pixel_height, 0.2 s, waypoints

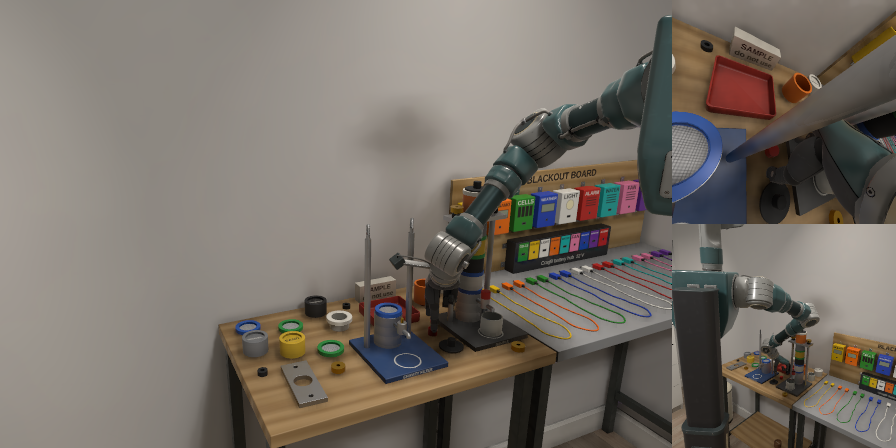R 222 553 1073, 1 100 -1, 13 1 99, 61, tips 16 8 125, 24 85 126, 6 85 125, -10 40 66, -21 39 59. Base. Camera 595, 0 29 96, 100 1 0

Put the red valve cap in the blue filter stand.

R433317042501500501499t500500500i500501500m500500500r500500500l500500500 B500500500
